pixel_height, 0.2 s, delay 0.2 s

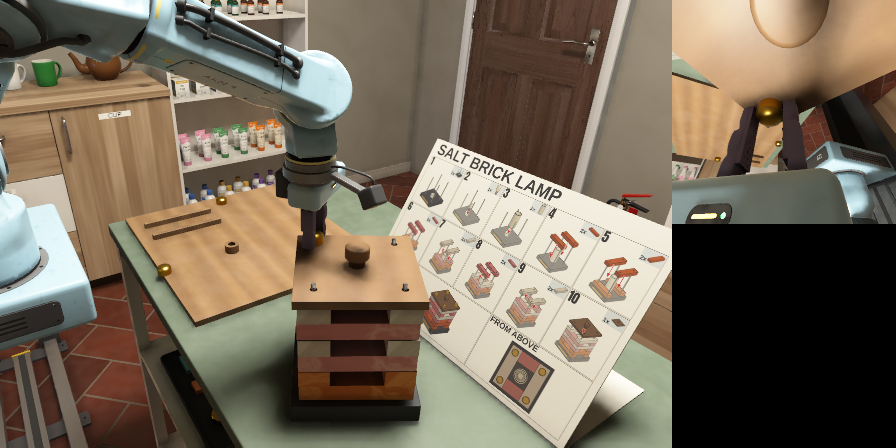R -28 337 610, 0 100 0, -35 0 -94, 26. Base. Camera 544, 1 46 89, 100 -2 0

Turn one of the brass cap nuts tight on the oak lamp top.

R305235207499596500474 B500500500
